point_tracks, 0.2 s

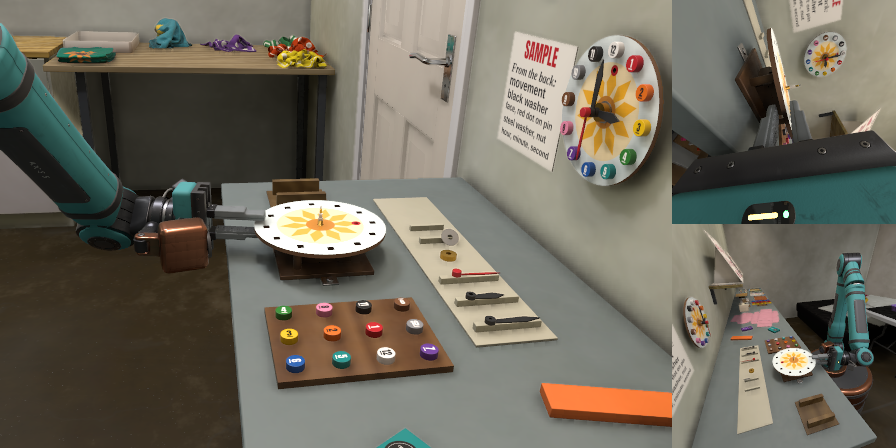R -120 0 893, 100 4 0, 4 -91 -41, 18. Base. Camera 414, 5 -91 -41
0: (177.2, 219.5, 0.893)
1: (256.4, 234.2, 0.901)
2: (256.2, 211.6, 0.886)
base: (0.000, 0.000, 0.000)

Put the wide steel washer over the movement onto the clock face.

0: (161.3, 214.5, 0.889)
1: (241.0, 229.4, 0.898)
2: (240.5, 206.7, 0.883)
